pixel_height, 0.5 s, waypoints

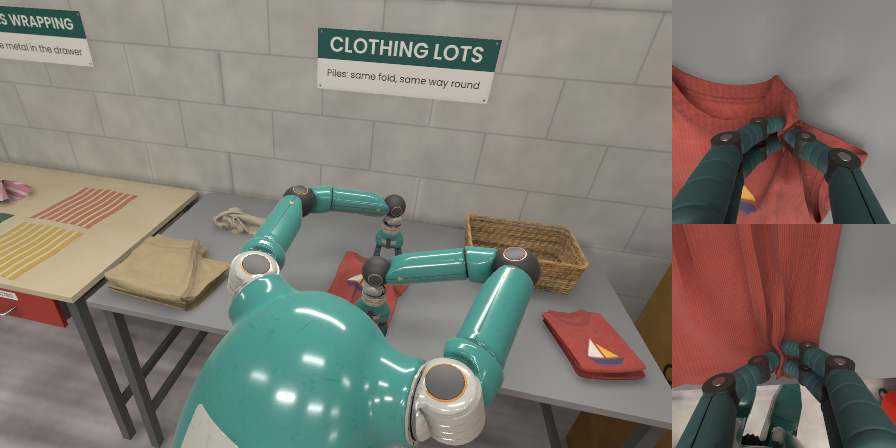R 120 809 733, 0 100 0, 97 0 -24, 0, tips 0 -12 146, 12 5 147, -12 5 147. L 203 810 1063, 0 100 1, 97 0 -24, 0, tips 0 8 146, 12 -7 147, -12 -7 147. Base. Camera 828, 2 52 85, 100 -4 0

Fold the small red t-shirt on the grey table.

R366335034500501500500t500529484i500479488m500477487 L384261033499501501500t500473483i500522489m500521488 B500500500
